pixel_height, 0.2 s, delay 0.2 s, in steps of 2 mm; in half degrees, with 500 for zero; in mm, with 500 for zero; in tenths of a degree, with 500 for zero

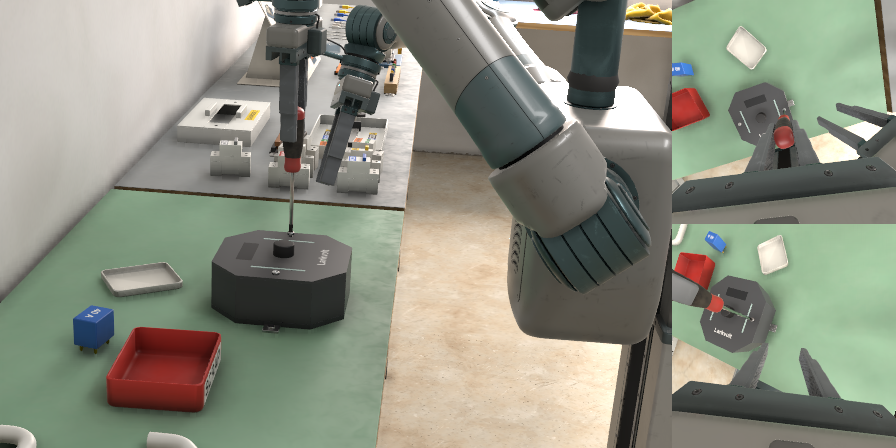R 9 532 1684, -25 91 -32, -10 31 95, 58. L -47 423 1567, 1 100 1, 28 -1 96, 28. Base. Camera 1512, 2 34 94, 100 -5 0

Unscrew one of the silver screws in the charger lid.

R325176490 L292131544499377500472 B500500500
